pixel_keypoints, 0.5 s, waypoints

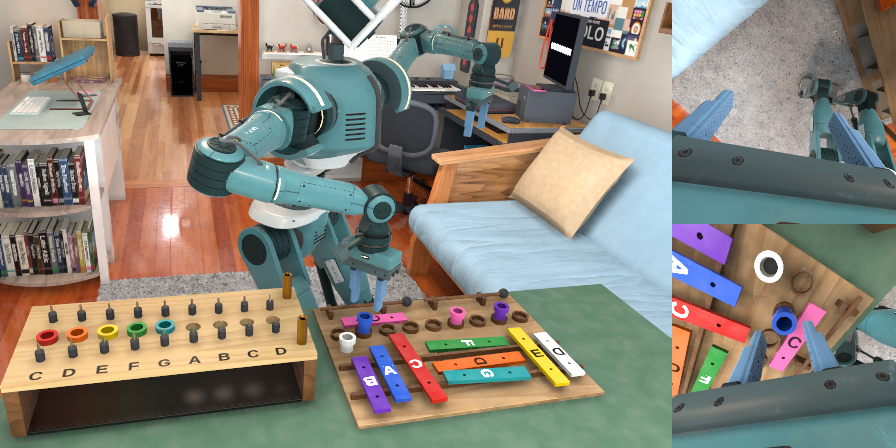R 61 152 1164, -7 91 40, -83 -28 49, 43. L 402 -278 1678, -6 91 41, -51 32 -80, 110. Base. Camera 704, 6 -91 -41

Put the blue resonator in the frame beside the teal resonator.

R533556514542642514515626513 L643294500 B500500500
